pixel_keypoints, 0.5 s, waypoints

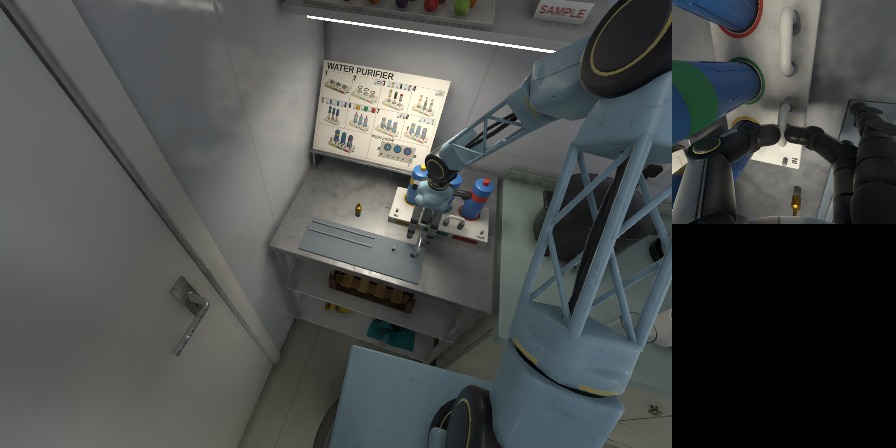R 299 -43 1017, 8 42 90, -33 87 -37, 3, tips 0 -16 157, 30 95 177, 0 10 159, -30 95 177. Base. Camera 1674, 0 -59 -81

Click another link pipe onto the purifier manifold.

R596450496589476494588481498t500519490i500500500m500471479r500500500 B500500500
